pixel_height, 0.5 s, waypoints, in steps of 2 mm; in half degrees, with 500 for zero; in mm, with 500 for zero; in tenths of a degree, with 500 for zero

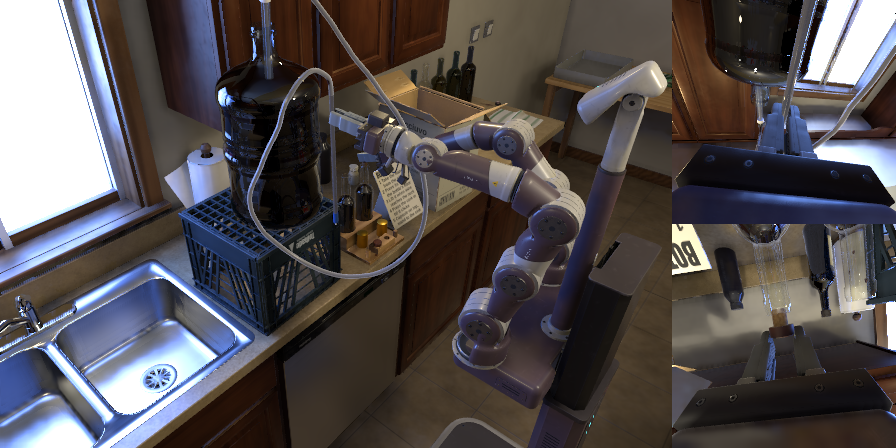R 87 800 1530, -75 35 56, -59 0 -80, 27. L -1 471 1079, -85 -17 50, -51 1 -86, 9. Base. Camera 2012, -1 57 82, 100 1 0

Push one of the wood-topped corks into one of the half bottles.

R365161594501499500473 L337117770500500500491 B500500500
